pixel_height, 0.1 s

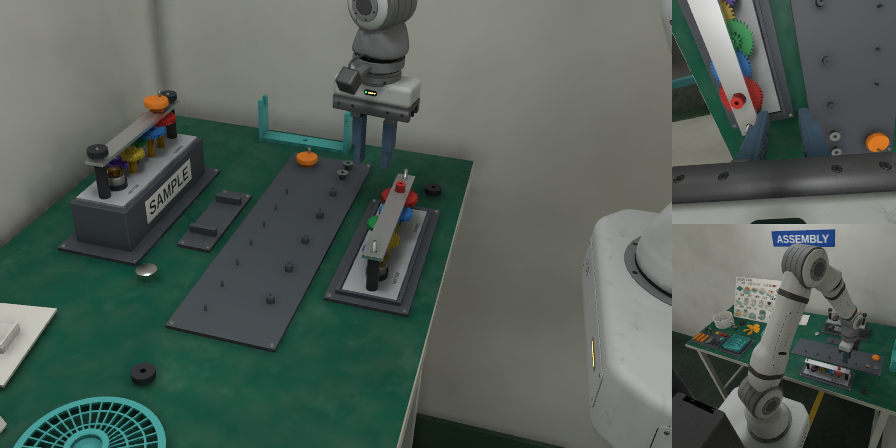R 67 471 914, 0 100 0, -92 0 40, 30. Base. Camera 568, 2 54 84, 100 -3 0

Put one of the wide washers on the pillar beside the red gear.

R360147090500508500500
